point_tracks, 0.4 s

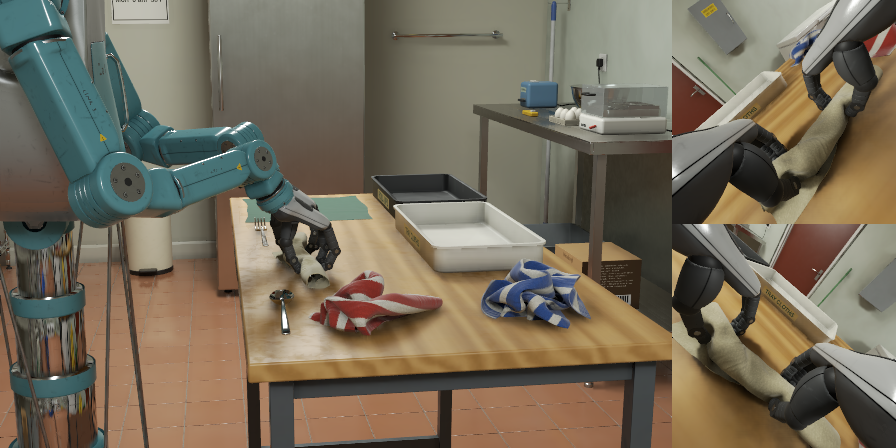R -52 74 1668, -3 95 31, 95 -7 29, 18, tips 16 34 122, 21 65 124, 4 69 124. L -76 46 1789, -1 99 10, -100 -1 4, 23, tips 16 -31 123, 21 -68 125, 4 -71 124. Base. Camera 437, -1 -98 -21
0: (306.5, 199.7, 1.631)
1: (294.7, 266.5, 1.662)
2: (315.9, 264.7, 1.673)
3: (0.016, 0.034, 0.122)
4: (0.021, 0.065, 0.124)
5: (0.004, 0.069, 0.124)
10: (294.7, 183.8, 1.776)
11: (282.9, 247.7, 1.790)
12: (306.1, 248.0, 1.788)
13: (0.016, -0.031, 0.123)
14: (0.021, -0.068, 0.125)
15: (0.004, -0.071, 0.124)
base: (0.000, 0.000, 0.000)

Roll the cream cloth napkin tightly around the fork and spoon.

0: (305.8, 199.6, 1.631)
1: (294.0, 266.3, 1.662)
2: (315.0, 264.6, 1.673)
3: (0.016, 0.031, 0.123)
4: (0.021, 0.063, 0.125)
5: (0.004, 0.067, 0.125)
10: (292.8, 183.9, 1.776)
11: (282.3, 247.8, 1.790)
12: (302.9, 248.1, 1.788)
13: (0.016, -0.032, 0.123)
14: (0.021, -0.064, 0.125)
15: (0.004, -0.068, 0.124)
